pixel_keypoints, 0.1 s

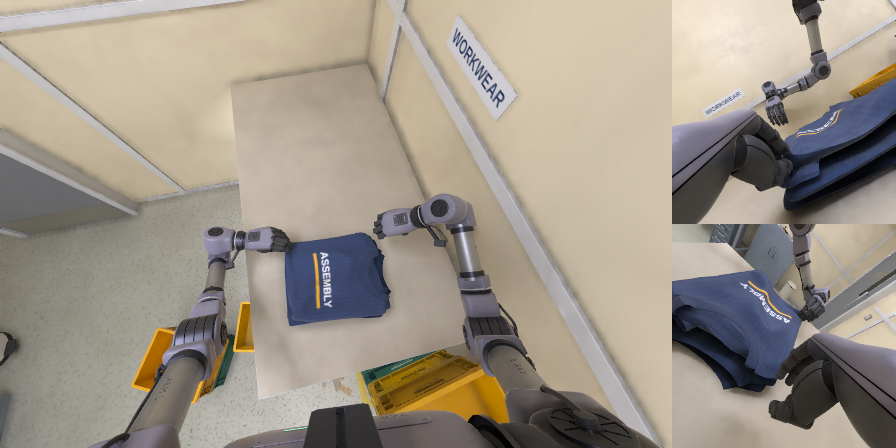R 176 33 749, 1 23 97, -99 11 -2, 29, tips 15 25 124, 22 69 125, 5 69 125, -13 69 122, -33 70 109. L -175 89 787, 67 29 68, -74 32 59, 0, tips 16 -47 121, 21 -59 126, 5 -58 126, -11 -50 122, -29 -51 109. Base. Camera 834, 0 -36 -93

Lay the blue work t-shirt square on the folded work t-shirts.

R565498463562509471545511469t500498500i500500500m500500500r500500500l500501500 L419524500t505468479i498527487m500514493r500500500l500500500 B500500500
